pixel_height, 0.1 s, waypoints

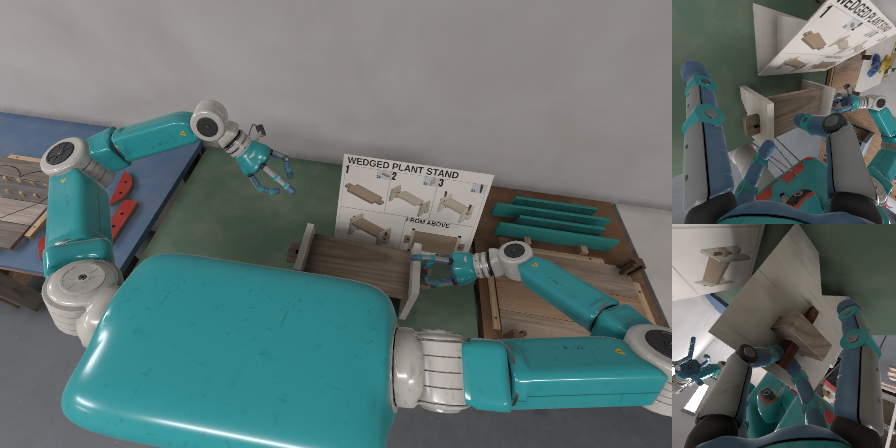R 250 733 362, -82 56 13, -17 -2 -98, 5, tips 0 -10 122, 75 0 122, 0 9 122, -76 0 122. L -120 581 531, 63 77 -10, 65 -45 62, 34, tips 0 23 123, 92 0 112, 0 -24 123, -95 0 110. Base. Camera 878, 2 82 57, 100 -2 0

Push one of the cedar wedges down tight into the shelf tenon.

R423272140499501499495t500522483i500500500m500469473r500500500 L282181297t500500500i504500496m500500500r498500498 B500500500
